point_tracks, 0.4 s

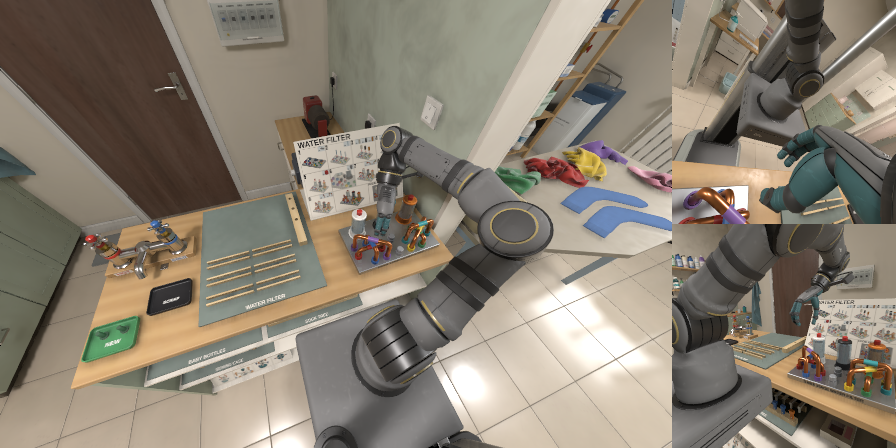R 129 4 617, 0 65 76, -31 72 -62, 40, tips 12 13 104, 18 66 106, 3 65 105. Base. Head -19 51. Camera 1545, 0 -63 -78
0: (389.6, 191.2, 0.526)
1: (383.5, 216.7, 0.636)
2: (379.7, 232.5, 0.599)
3: (0.012, 0.013, 0.104)
4: (0.018, 0.066, 0.106)
5: (0.003, 0.065, 0.105)
base: (0.000, 0.000, 0.000)
head: (-0.330, 0.890)

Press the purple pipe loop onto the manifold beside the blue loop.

done
